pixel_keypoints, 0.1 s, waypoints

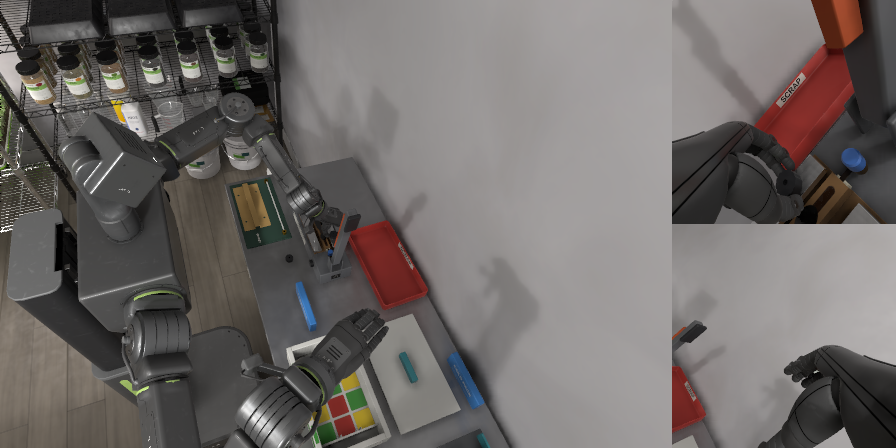R 23 184 658, 27 22 94, 60 -80 2, 81, tips 13 -10 103, 18 89 104, 3 90 105, -11 90 102, -24 88 86. L -8 33 1276, -8 59 80, -98 10 -17, 24, tips 10 -22 104, 20 -58 105, 6 -59 106, -8 -33 49, -18 -33 44. Base. Camera 1978, 7 -59 -80

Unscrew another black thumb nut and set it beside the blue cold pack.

R492674501495706501532632501 L499478501488510506504518495t502506500i500496500m500498500r500500503l500499503 B501500500
